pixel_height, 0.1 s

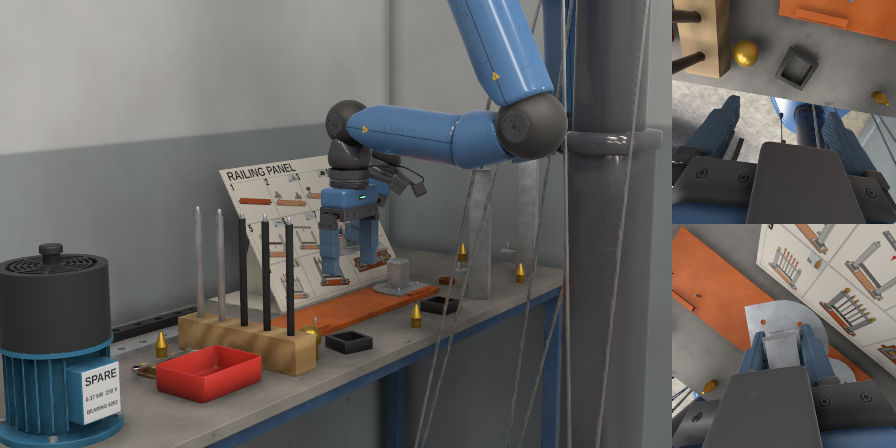R 24 338 1883, -43 90 -5, -20 -4 98, 37. L 20 331 1579, 0 100 0, 60 0 80, 94. Base. Camera 483, 0 17 99, 100 1 0

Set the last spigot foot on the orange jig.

R335243132498483503463 L349261153 B500500500
